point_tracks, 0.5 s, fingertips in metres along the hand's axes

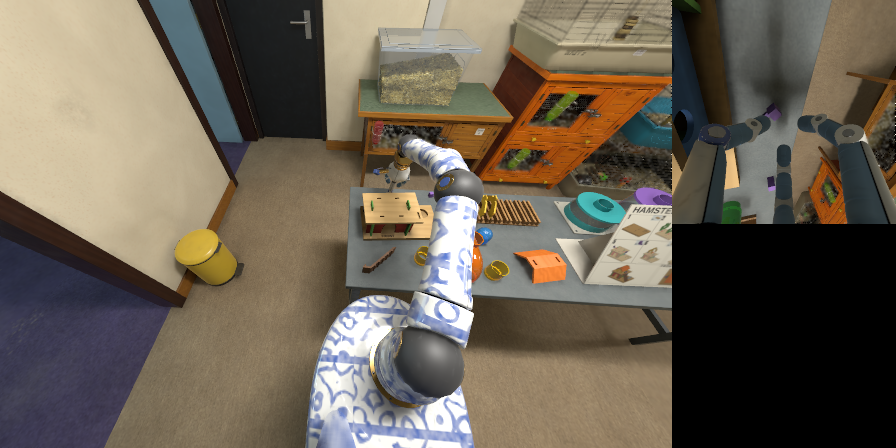R 250 -171 988, 2 37 93, 41 -85 33, 36, tips 0 -26 147, 23 13 146, -23 13 146. Base. Camera 783, 0 -58 -82
0: (398.3, 168.1, 0.877)
1: (389.6, 189.5, 0.979)
2: (393.8, 179.3, 0.998)
3 thumb: (0.000, -0.026, 0.147)
4 index: (0.023, 0.013, 0.146)
5 middle: (-0.023, 0.013, 0.146)
base: (0.000, 0.000, 0.000)

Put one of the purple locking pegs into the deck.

0: (397.9, 170.2, 0.885)
1: (389.1, 191.2, 0.987)
2: (392.7, 180.9, 1.006)
4 index: (0.023, 0.013, 0.147)
